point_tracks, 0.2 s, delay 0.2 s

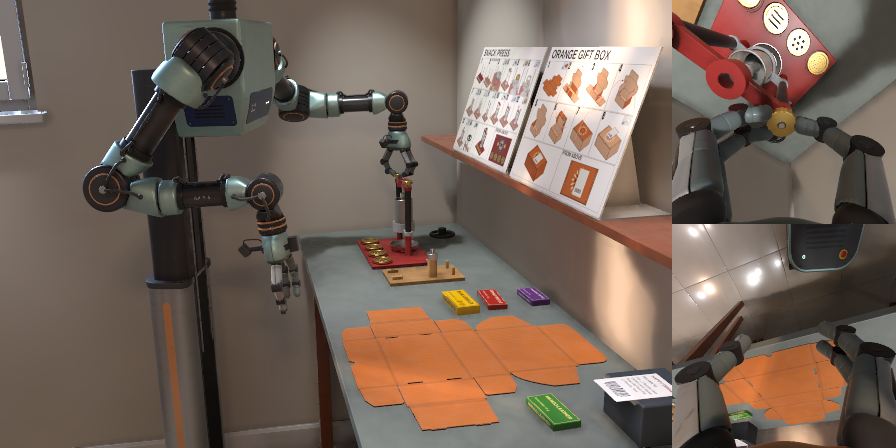R -103 158 1473, 18 96 23, 13 -26 96, 74, tips 0 -46 145, 12 45 147, -12 45 147. L 196 -148 2189, 4 97 25, -70 -15 69, 20, tips 0 19 129, 12 -19 130, -12 -18 130. Base. Camera 645, -4 -97 -25
0: (275.2, 243.5, 1.445)
1: (281.9, 305.4, 1.428)
2: (290.5, 289.5, 1.518)
3: (0.000, -0.046, 0.145)
4: (0.012, 0.045, 0.147)
5: (-0.012, 0.045, 0.147)
10: (396.6, 138.1, 2.158)
11: (392.4, 175.4, 2.203)
12: (402.1, 176.8, 2.175)
13: (0.000, 0.019, 0.129)
14: (0.012, -0.019, 0.130)
15: (-0.012, -0.018, 0.130)
base: (0.000, 0.000, 0.000)

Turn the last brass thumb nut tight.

0: (275.2, 243.6, 1.445)
1: (281.8, 305.5, 1.428)
2: (290.5, 289.5, 1.518)
10: (396.8, 137.9, 2.159)
11: (395.0, 175.3, 2.199)
12: (399.6, 176.4, 2.178)
13: (0.000, 0.007, 0.123)
14: (0.012, -0.009, 0.126)
15: (-0.012, -0.009, 0.126)
